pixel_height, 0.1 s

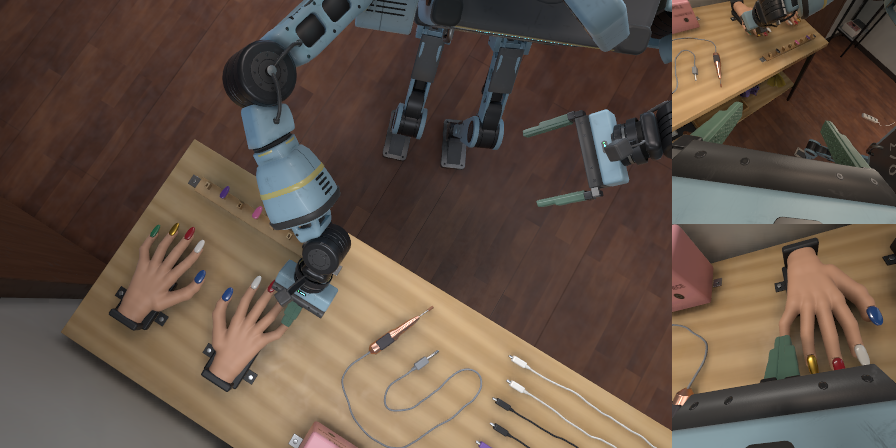R -91 1013 -29, -38 71 -60, -85 -1 52, 0. L 342 800 226, -74 66 -9, -15 -4 99, 110. Camera 1069, 0 99 16, 100 0 0

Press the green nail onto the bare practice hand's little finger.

R288317049500500500501 L538166268
